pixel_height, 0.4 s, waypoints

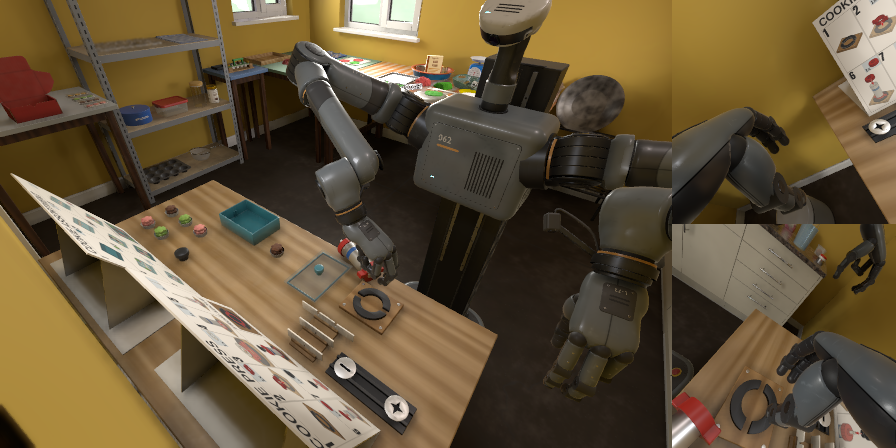R 98 522 502, 1 100 3, 73 1 -68, 39, tips 17 19 124, 26 74 125, 6 74 124, -13 40 67. L 326 424 237, -3 100 -5, 49 6 87, 60, tips 17 -8 124, 27 -85 124, 6 -84 125, -13 -40 67. Base. Camera 647, 1 62 79, 100 -2 0

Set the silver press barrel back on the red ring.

R373269124500513501499t500500500i500500500m500500500r500500500 L559360223500500500501t500500500i500500500m500500500r500500500
